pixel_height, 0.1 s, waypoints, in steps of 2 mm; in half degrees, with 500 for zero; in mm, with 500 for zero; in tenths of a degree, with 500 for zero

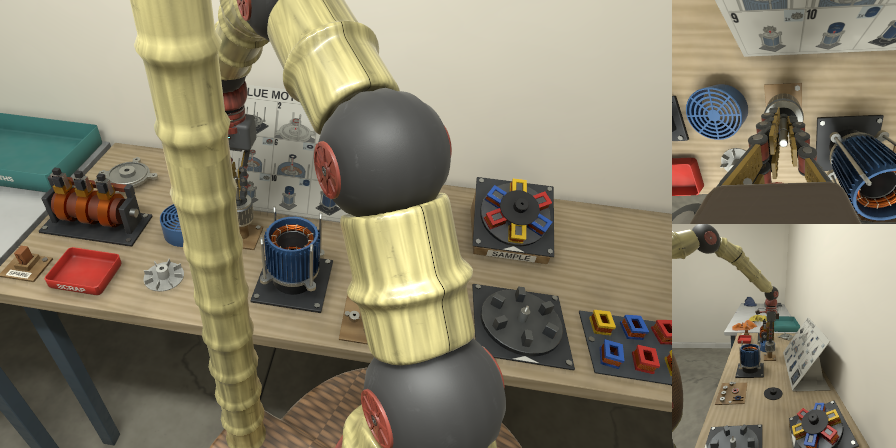R -188 675 866, 0 100 0, 99 0 -16, 10. Base. Camera 1614, 3 66 75, 100 -4 0

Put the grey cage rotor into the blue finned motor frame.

R237189470500499500491 B501499500
